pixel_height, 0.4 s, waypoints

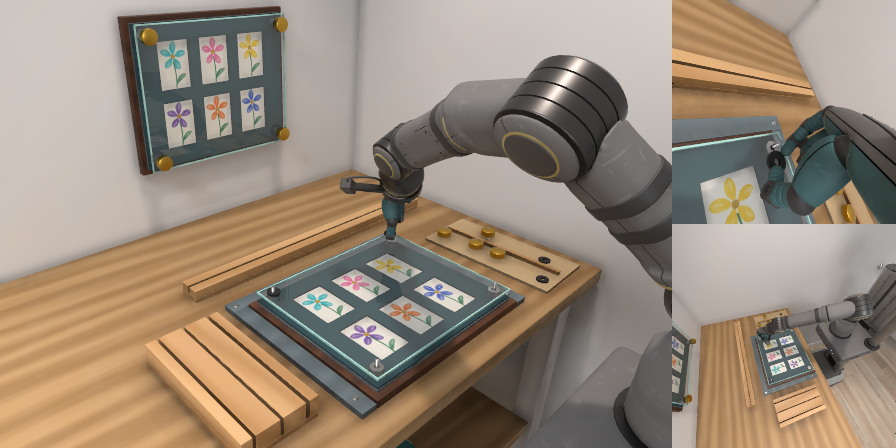R 107 451 849, 0 100 0, 20 0 98, 8, tips 15 24 90, 15 52 91, 5 37 54. Base. Camera 511, 1 45 89, 100 -2 0

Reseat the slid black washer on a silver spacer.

R392228054501494501492t500503499i500497499m500500500 B500499500
